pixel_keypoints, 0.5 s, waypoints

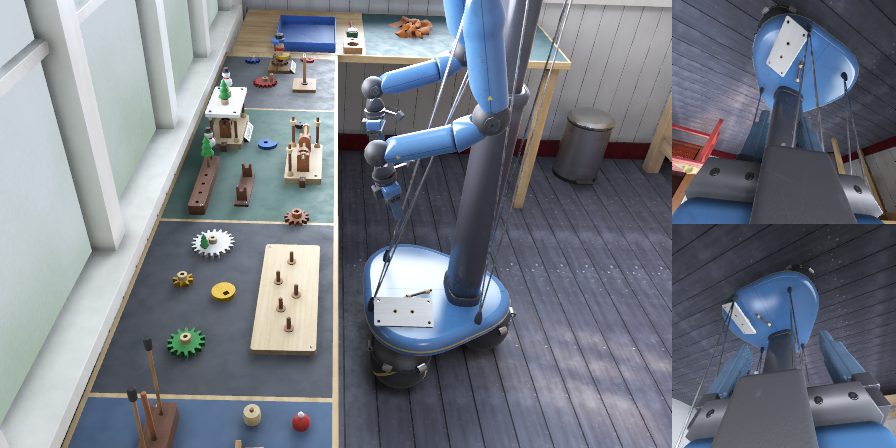R 147 -256 2065, 11 85 51, 22 -52 82, 92. L 180 -41 1808, 28 70 66, -32 -58 75, 38. Base. Camera 1774, 3 -80 -59

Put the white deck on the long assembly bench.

R542370491554422481553420460 L556407460563447460569463458 B500500500
